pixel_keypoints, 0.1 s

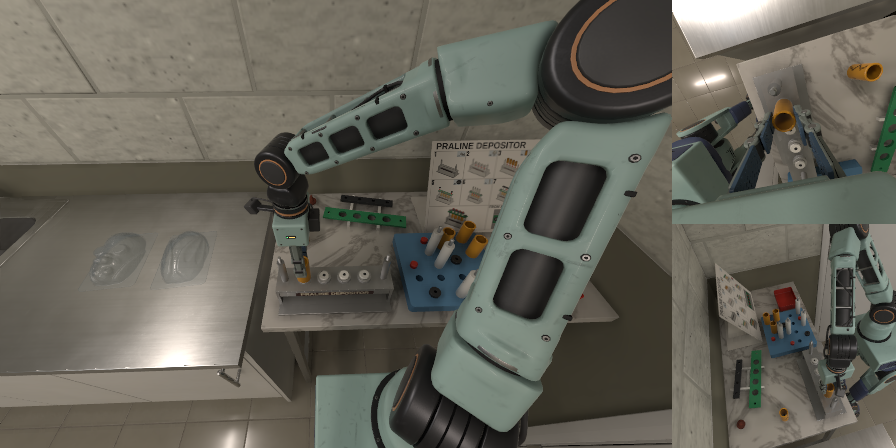R -83 92 587, 0 68 73, -3 -73 68, 34. Base. Camera 648, 0 -68 -74

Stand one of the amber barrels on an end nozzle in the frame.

R459506500464575492465539507
